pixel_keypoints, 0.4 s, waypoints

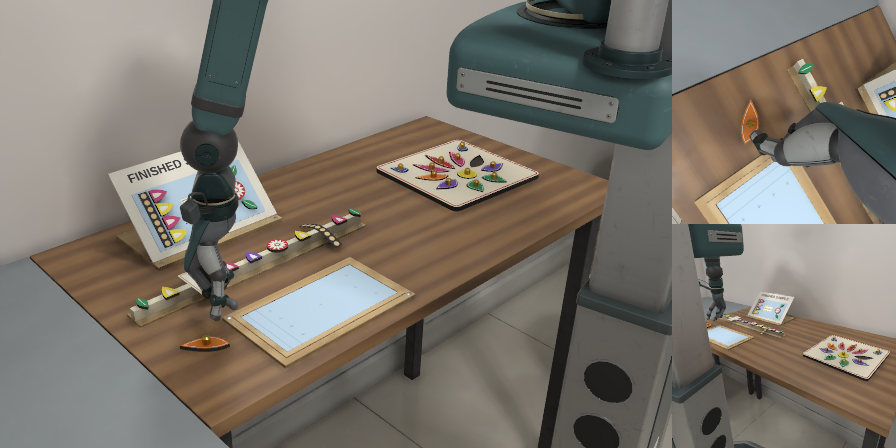R -147 113 1099, 52 85 11, -68 33 65, 0, tips 57 46 115, 20 45 119, 5 40 64. Base. Camera 671, 0 -88 -48

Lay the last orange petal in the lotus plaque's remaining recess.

R340532487382642479375646481t500500500i500500500m500500500 B500500500
